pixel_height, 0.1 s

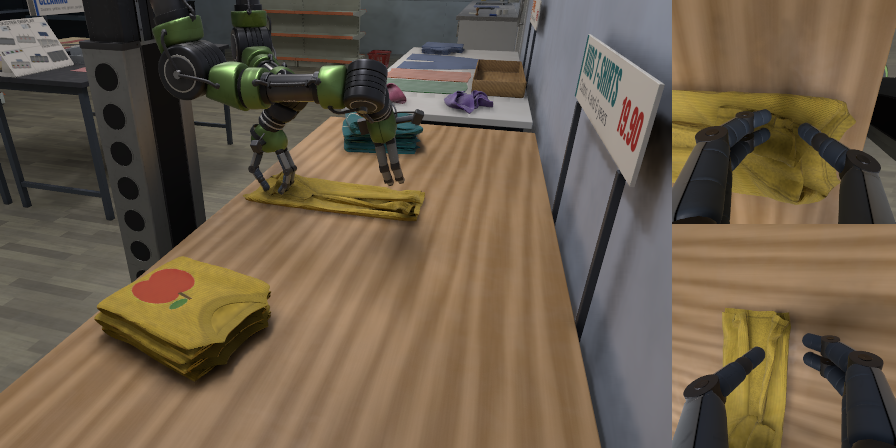R 127 376 1001, 30 94 16, -10 20 -98, 41, tips 0 -30 145, 12 28 146, -12 29 147. L -147 465 1128, 8 99 -11, -93 12 35, 29, tips 0 24 144, 12 -22 148, -12 -22 148. Base. Camera 504, 0 45 89, 100 0 0

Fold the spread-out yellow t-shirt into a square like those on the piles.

R394170128500500500501t500500500i500500500 L274189029499500500499t500499501i500499500m500501499
